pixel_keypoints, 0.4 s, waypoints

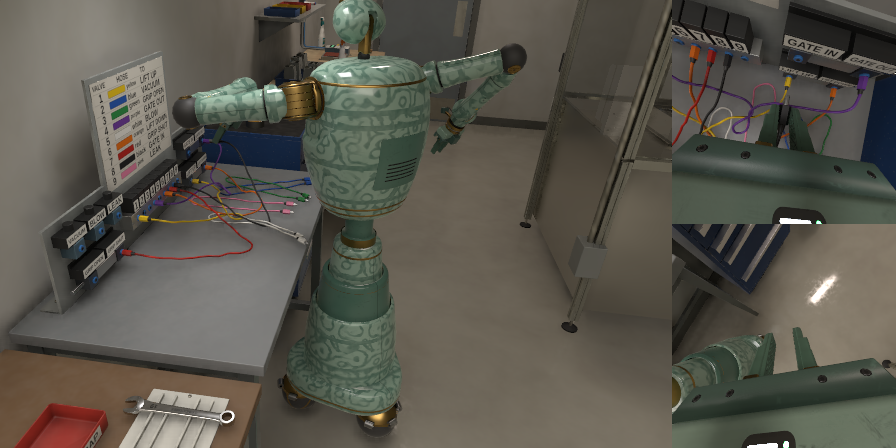R 405 -298 2022, -35 57 75, 78 -26 56, 26. L -420 -301 1782, -54 72 45, 12 -46 88, 16. Base. Camera 827, 5 -88 -47

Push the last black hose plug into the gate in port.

R614356500 L388343518375382513373384521
